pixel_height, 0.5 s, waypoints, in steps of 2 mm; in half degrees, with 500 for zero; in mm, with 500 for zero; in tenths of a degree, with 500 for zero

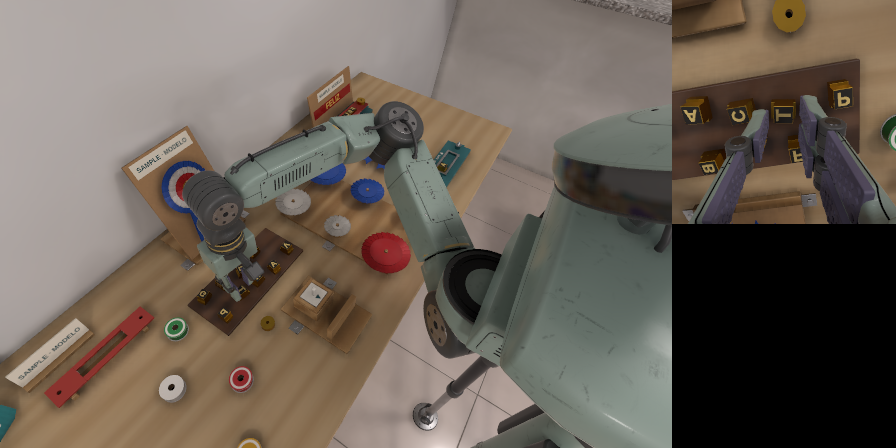R -165 666 375, 0 100 0, -69 0 -73, 27. Base. Camera 1586, 3 78 63, 100 -4 0

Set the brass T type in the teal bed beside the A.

R240288449
